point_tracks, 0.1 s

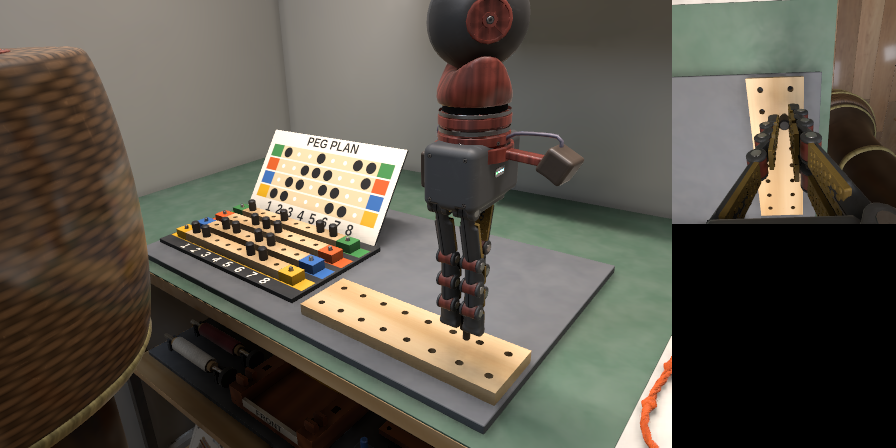R 136 86 531, 7 92 38, -67 33 -67, 11. Camera 386, -6 -92 -39
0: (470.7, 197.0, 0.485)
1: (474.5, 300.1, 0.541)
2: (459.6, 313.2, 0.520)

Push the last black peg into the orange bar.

0: (432.6, 182.5, 0.529)
1: (436.7, 281.0, 0.582)
2: (427.0, 288.3, 0.568)
